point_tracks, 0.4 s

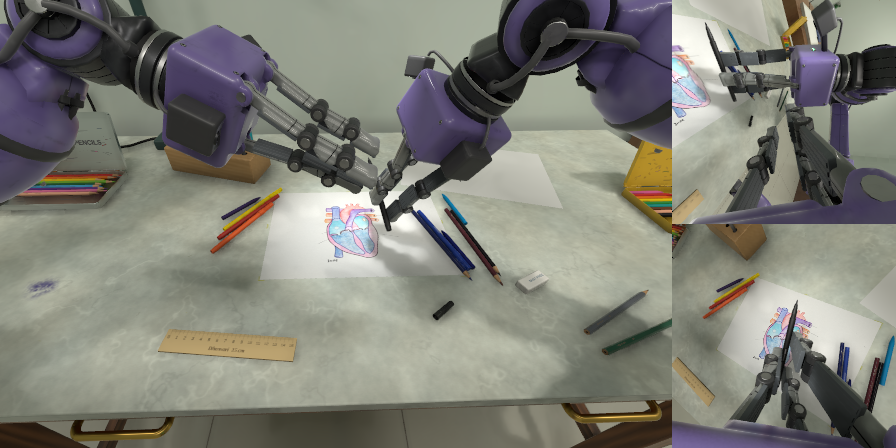R 70 -44 428, -39 48 79, 91 3 42, 7. L 15 -57 297, 89 40 21, 43 -61 -66, 18. Camera 348, 0 -75 -67
0: (440.2, 131.5, 0.334)
1: (376.2, 191.4, 0.423)
2: (392.2, 192.8, 0.434)
10: (233.4, 106.0, 0.272)
11: (360.0, 150.0, 0.284)
12: (341.9, 178.8, 0.310)

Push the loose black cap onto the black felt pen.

0: (471.4, 113.7, 0.381)
1: (395.4, 152.7, 0.467)
2: (404.1, 155.5, 0.479)
10: (332.0, 118.6, 0.260)
11: (439.5, 197.5, 0.281)
12: (407.3, 220.0, 0.301)
